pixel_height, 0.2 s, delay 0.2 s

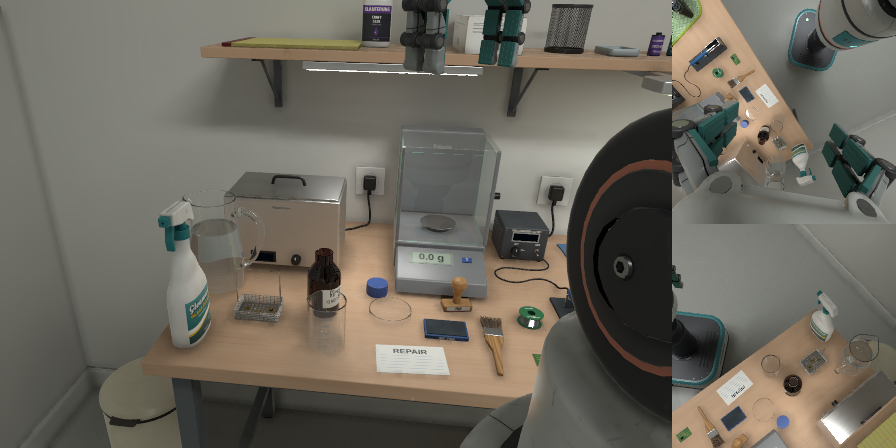R 145 61 576, 0 100 0, -78 0 -62, 120. Camera 583, 1 41 91, 100 -2 0

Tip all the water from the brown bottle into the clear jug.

R458104481500500500500
